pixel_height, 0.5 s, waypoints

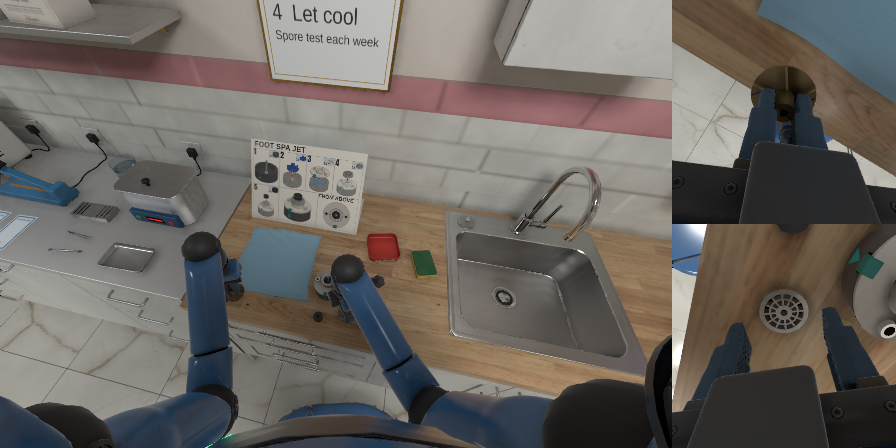R 27 785 309, 0 100 0, -39 0 92, 62. L -300 733 344, -1 100 4, 98 0 22, 17. Base. Camera 840, 0 78 62, 100 0 0

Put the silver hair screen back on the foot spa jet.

R344312014500500500500 L231288107500500500483 B500500500
